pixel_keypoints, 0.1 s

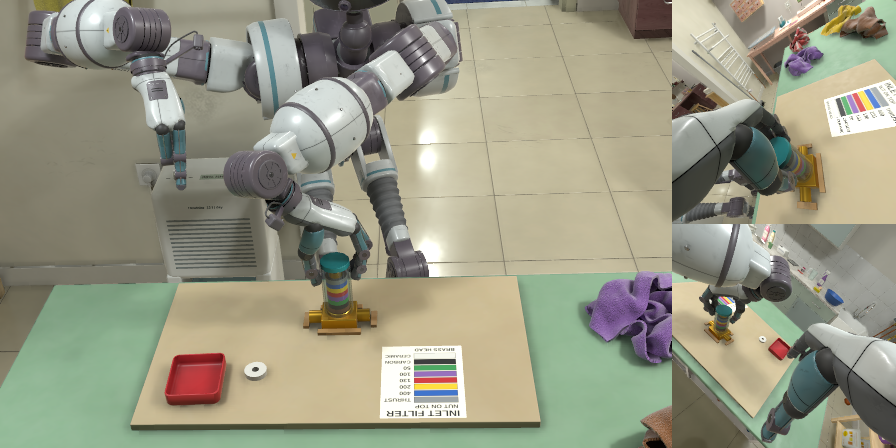R -293 -112 1715, 7 84 54, 20 52 -83, 83, tips 21 -14 152, 22 126 154, 8 54 93. L 0 86 1666, 8 83 54, -94 24 -23, 50, tips 20 -21 153, 34 -91 155, 9 -91 154. Camera 1103, -8 -84 -54

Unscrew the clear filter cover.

R331321500340391498344427501t500500500i500504498m500500500 L493485499479576499518561499t501503500i500497500m500497500
